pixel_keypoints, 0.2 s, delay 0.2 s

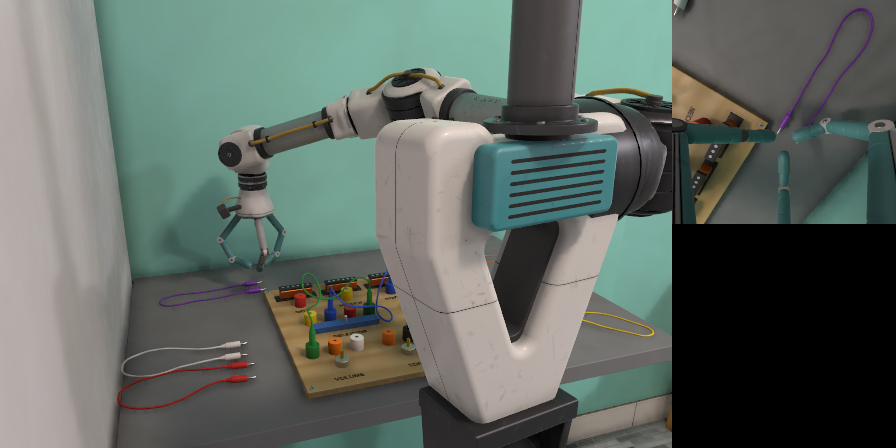R -171 117 1183, 1 95 31, -34 -29 89, 25, tips 0 -19 167, 17 9 167, -16 9 167. Base. Camera 516, -1 -95 -31

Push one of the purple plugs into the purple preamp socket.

R416527509420608511417598506t500500500i500500500m500500500 B500500500
